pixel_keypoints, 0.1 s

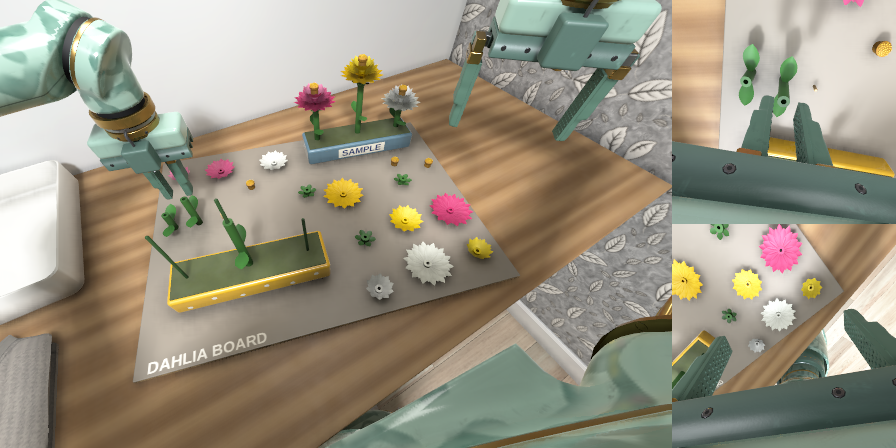R 205 -123 330, 0 59 80, 97 19 -14, 110. L -266 -59 465, 0 59 81, 96 -22 16, 21. Base. Head -24 54. Camera 1227, 0 -59 -81

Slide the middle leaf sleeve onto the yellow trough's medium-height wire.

R741156499 L302362518356448514330455514 B500500500 E501500
